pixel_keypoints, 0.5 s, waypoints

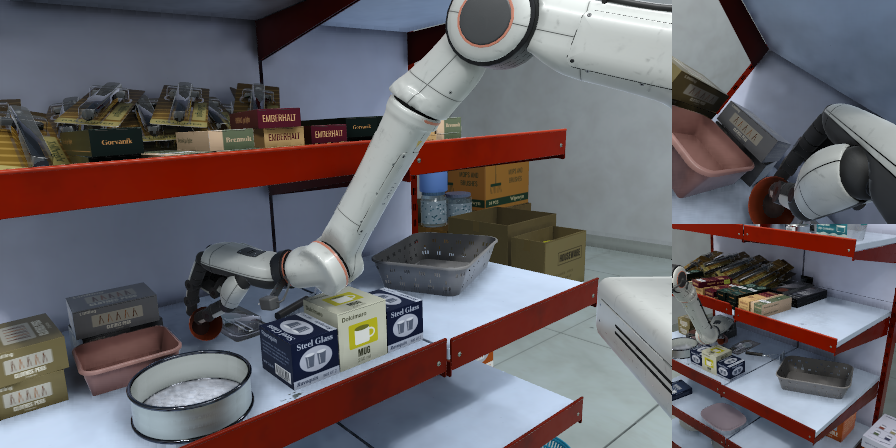R -250 160 935, -54 71 45, -72 -66 19, 0, tips 21 58 176, 23 78 178, 9 63 90, -14 60 80, -31 59 73. Camera 390, -5 -98 -19

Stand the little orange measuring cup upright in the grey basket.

R389528491365604491356589492t501509497i502492497m500500499r500500500l501500500
